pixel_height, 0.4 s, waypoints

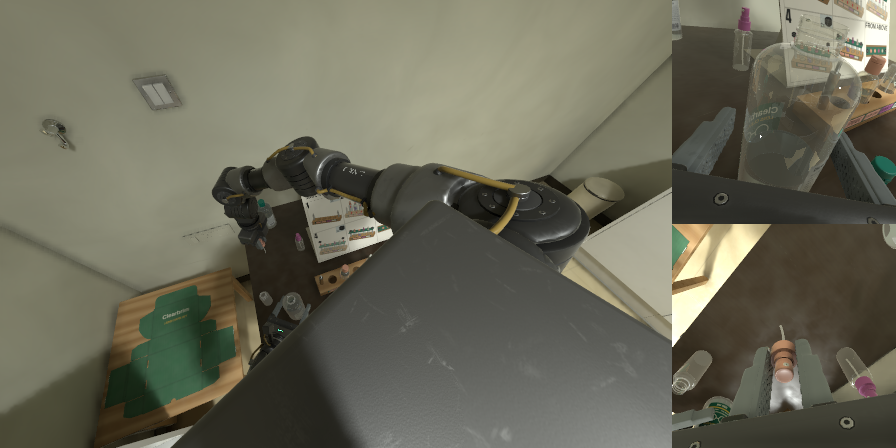R -276 712 424, 0 100 0, 21 0 98, 22. L -142 801 229, 30 22 93, 95 0 -30, 83. Base. Head -44 54. Camera 864, 0 81 58, 100 0 0

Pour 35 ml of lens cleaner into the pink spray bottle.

R260242152500500500491 L294303064500500500473 B500500500 E501500
